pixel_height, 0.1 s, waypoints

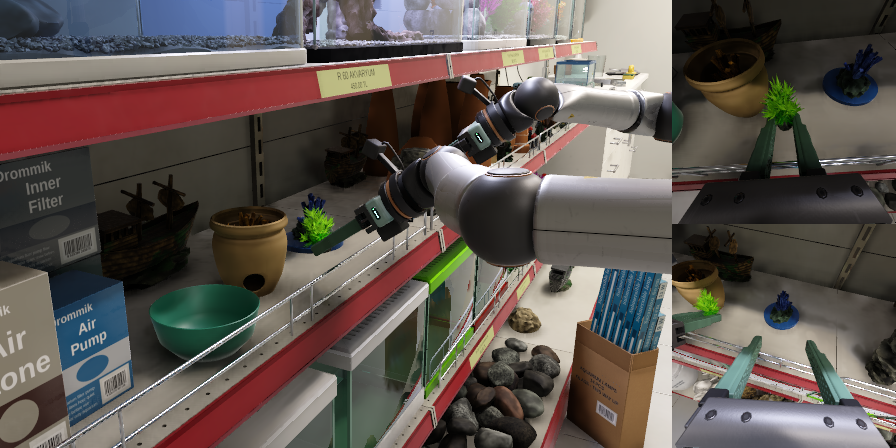R 136 230 1062, -78 57 23, 28 0 96, 65. L -18 308 918, -72 58 39, 48 -1 88, 22. Camera 369, 0 29 96, 100 0 0

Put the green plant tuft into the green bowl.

R415173139500500501500 L323240088500500501499
